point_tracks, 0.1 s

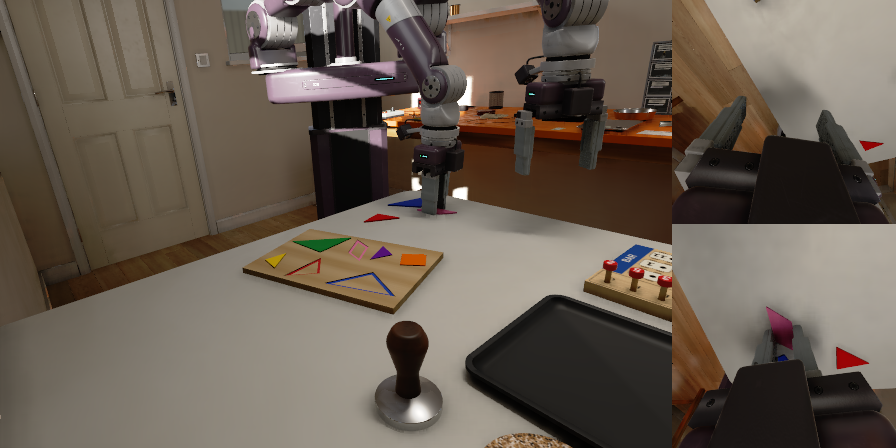R 192 -37 806, 3 92 40, -68 31 -67, 24. L 345 -96 647, 7 93 36, -100 9 -4, 94. Camera 277, -8 -93 -35
0: (437.4, 143.3, 0.758)
1: (438.7, 201.2, 0.821)
2: (427.0, 207.5, 0.791)
10: (563.8, 81.7, 0.604)
11: (518.8, 165.3, 0.645)
12: (589.6, 159.0, 0.649)

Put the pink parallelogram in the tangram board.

0: (437.1, 140.7, 0.756)
1: (437.2, 199.3, 0.817)
2: (427.4, 204.9, 0.790)
10: (564.0, 81.8, 0.604)
11: (518.9, 165.4, 0.645)
12: (589.7, 159.1, 0.649)
